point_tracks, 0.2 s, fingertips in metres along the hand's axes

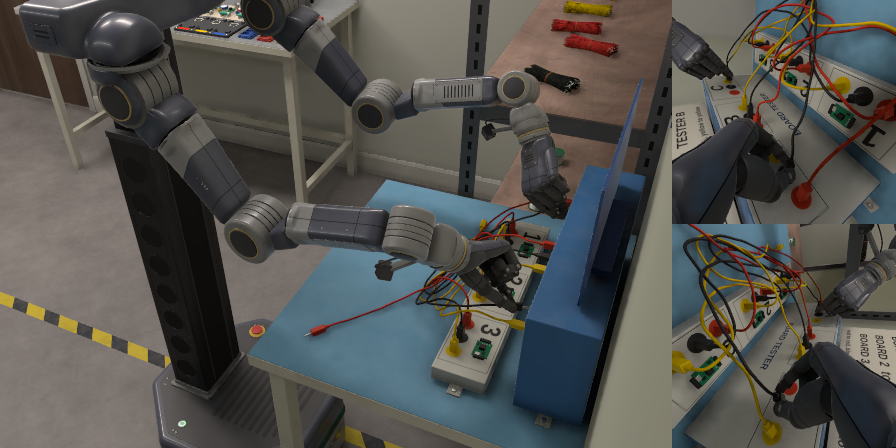R 274 123 1087, 63 77 12, 44 -48 76, 0, tips 8 35 124, 17 55 126, 6 45 62, -10 43 56, -22 42 51. L 426 -31 1284, 71 65 27, 47 -72 51, 0, tips 17 -42 122, 16 -61 126, 7 -45 63, -10 -43 56, -22 -42 51. Base. Camera 896, -5 -80 -59
0: (460.9, 243.1, 1.072)
1: (505.2, 304.1, 1.079)
2: (508.3, 297.0, 1.094)
3 thumb: (0.008, 0.035, 0.124)
4 index: (0.017, 0.055, 0.126)
5 middle: (0.006, 0.045, 0.062)
6 ring: (-0.010, 0.043, 0.056)
7 little: (-0.022, 0.042, 0.051)
10: (521.0, 163.5, 1.252)
11: (563.0, 203.0, 1.289)
12: (559.8, 210.5, 1.279)
13 thumb: (0.017, -0.042, 0.122)
14 index: (0.016, -0.061, 0.126)
15 middle: (0.007, -0.045, 0.063)
16 ring: (-0.010, -0.043, 0.056)
17 little: (-0.022, -0.042, 0.051)
base: (0.000, 0.000, 0.000)

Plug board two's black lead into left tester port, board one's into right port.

0: (461.8, 243.5, 1.072)
1: (506.0, 304.6, 1.080)
2: (509.1, 297.5, 1.095)
3 thumb: (0.011, 0.045, 0.122)
4 index: (0.018, 0.046, 0.123)
5 middle: (0.006, 0.045, 0.063)
6 ring: (-0.010, 0.042, 0.056)
7 little: (-0.021, 0.041, 0.052)
10: (525.1, 163.6, 1.251)
11: (567.7, 202.4, 1.289)
12: (564.6, 210.0, 1.278)
13 thumb: (0.022, -0.079, 0.099)
14 index: (0.025, -0.016, 0.097)
16 ring: (-0.010, -0.044, 0.056)
17 little: (-0.021, -0.041, 0.051)
